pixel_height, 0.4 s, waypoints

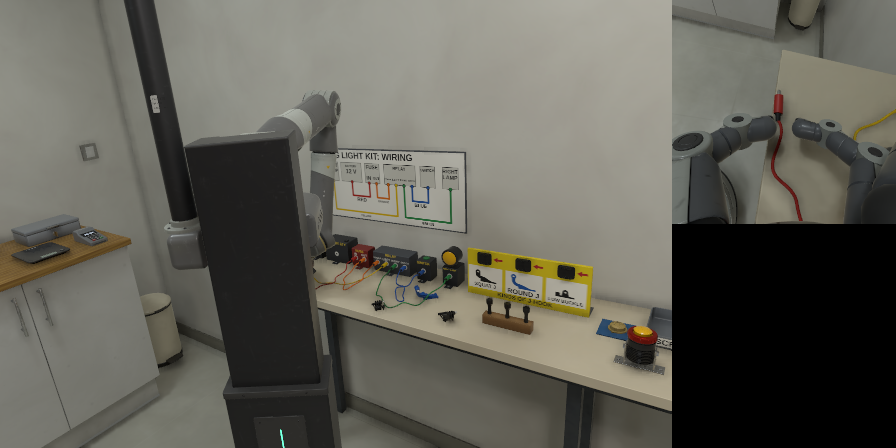R -258 694 1535, -56 68 47, 54 -14 83, 15, tips 0 -20 158, 30 125 157, 0 18 160, -30 124 157. Base. Camera 733, -3 31 95, 99 10 0

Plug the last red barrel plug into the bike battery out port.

R277283015500500500492t500504500i500501499m500495500r500500500 B500500500
